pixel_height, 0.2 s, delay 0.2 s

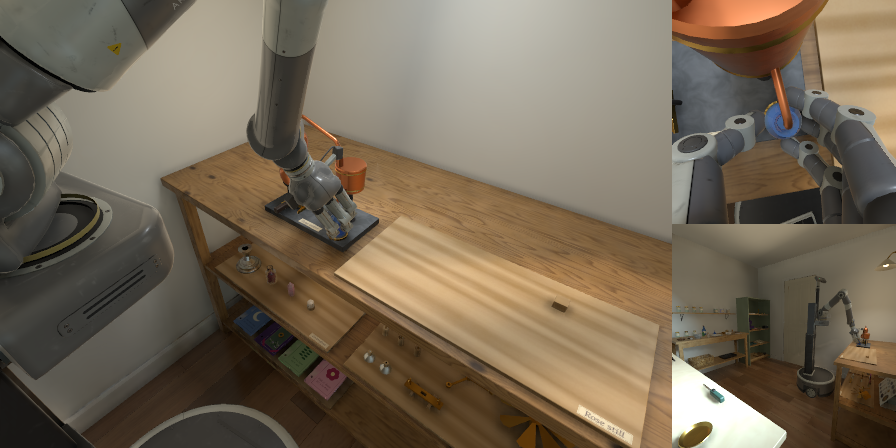R -8 504 687, 37 89 25, 63 -5 -77, 35, tips 0 -31 176, 30 7 179, 0 27 178, -30 7 177. Camera 572, -1 60 80, 100 1 0

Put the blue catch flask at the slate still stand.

R334222061499501499485t500506498i500495498m500495498r500500500
